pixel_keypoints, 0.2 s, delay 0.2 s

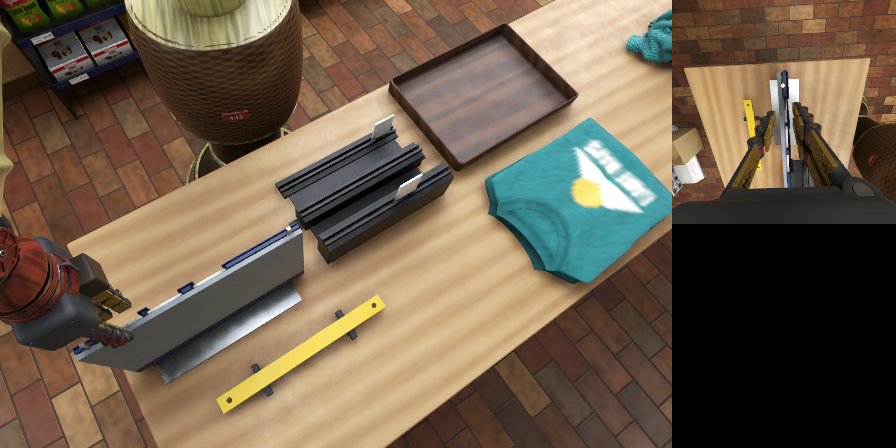R -280 124 545, -5 39 92, -54 -79 30, 28. Camera 1627, 6 -39 -92

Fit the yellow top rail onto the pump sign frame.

R300622489348689484324617497
